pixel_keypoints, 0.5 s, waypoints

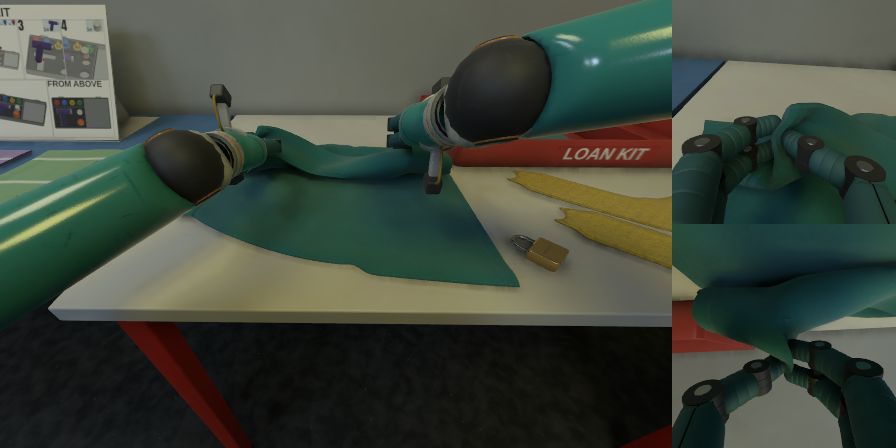R 124 -140 438, 1 -18 98, -100 -1 1, 0, tips 0 -6 142, 12 8 145, -12 7 144. L -140 -142 485, 4 -38 93, 100 1 -3, 0, tips 0 5 141, 12 -10 145, -12 -10 145. Base. Head 0 38. Camera 1056, 0 -79 -62

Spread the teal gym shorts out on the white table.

R612393407587396430574396430t500522486i500479489m500481490 L389413451423391461411391461t500477486i500522489m500522489 B500500500
